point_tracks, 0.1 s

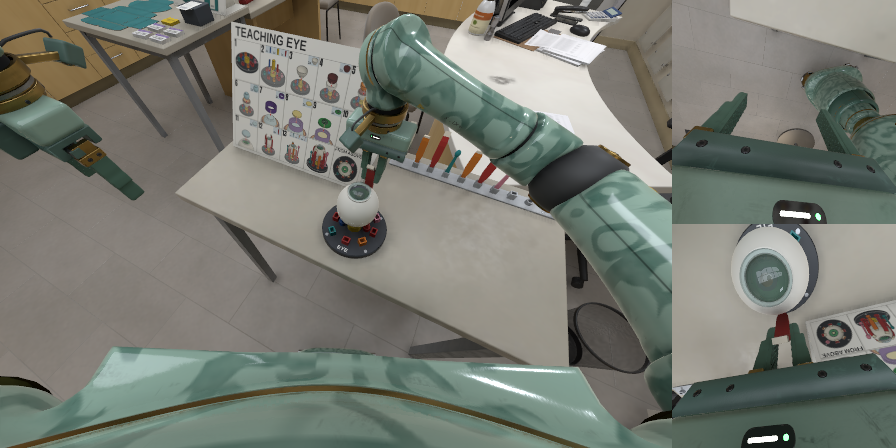R 75 -104 470, -1 53 85, -89 -39 24, 17. L -348 -70 343, 0 53 85, 89 38 -24, 96. Base. Camera 477, 0 -52 -86
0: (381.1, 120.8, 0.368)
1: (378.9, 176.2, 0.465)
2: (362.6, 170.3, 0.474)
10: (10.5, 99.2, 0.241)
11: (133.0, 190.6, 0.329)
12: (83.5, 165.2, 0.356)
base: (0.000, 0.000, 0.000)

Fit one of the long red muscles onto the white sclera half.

0: (380.0, 122.5, 0.371)
1: (374.4, 175.8, 0.471)
2: (365.4, 172.6, 0.475)
10: (10.3, 99.1, 0.240)
11: (133.0, 190.5, 0.329)
12: (83.5, 165.1, 0.356)
